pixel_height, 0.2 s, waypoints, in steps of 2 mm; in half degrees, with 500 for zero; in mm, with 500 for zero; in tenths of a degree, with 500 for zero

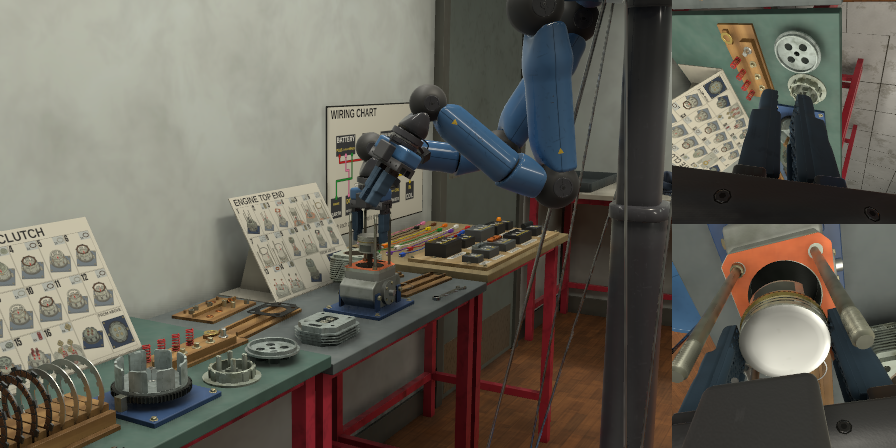R 86 385 2103, 0 100 0, -83 0 56, 63. L 69 234 1721, -52 85 -5, 56 29 -78, 12. Base. Camera 1349, 0 17 99, 100 0 0

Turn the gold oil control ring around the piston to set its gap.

R369236482500467500499 L369197557 B500500500
